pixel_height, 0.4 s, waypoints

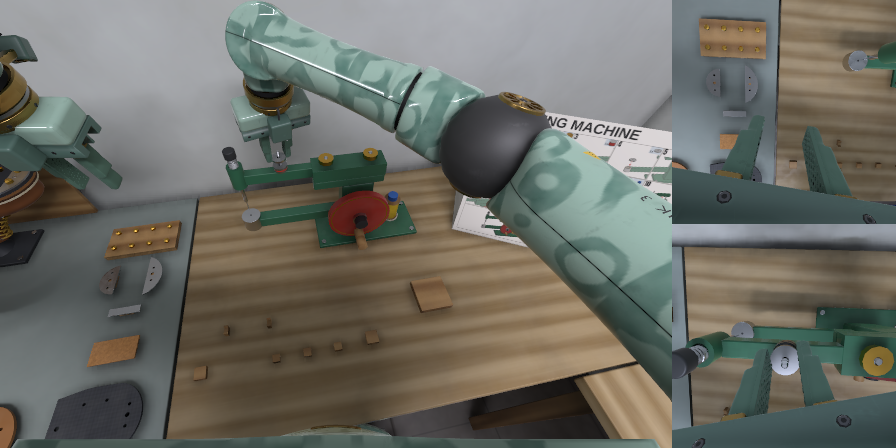R -109 344 437, -10 97 22, 90 0 43, 25. L -336 281 298, 0 98 21, 100 0 0, 37. Base. Head 0 52. Camera 603, 0 79 61, 100 0 0

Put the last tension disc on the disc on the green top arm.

R277155250500500500490 L094178322 B500500500
